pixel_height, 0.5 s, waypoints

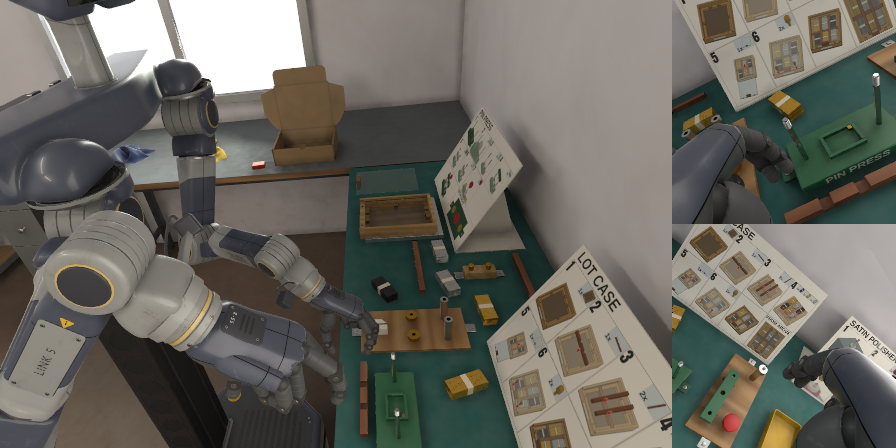R -106 410 286, 0 100 0, 100 0 -4, 96, tips 15 -12 123, 23 106 124, 6 106 125, -9 40 66, -21 39 60. L -51 686 562, 3 97 -25, -100 4 3, 55, tips 15 -12 124, 24 -82 125, 6 -82 125, -10 -40 66, -21 -39 60. Base. Camera 782, -7 56 82, 99 12 0

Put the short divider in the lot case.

R283387373500500500500t500500500i500500500m500500500r500500500l499500501 L349356069499500500499t500500500i500500500m500500500r500500500l501501501 B500500500
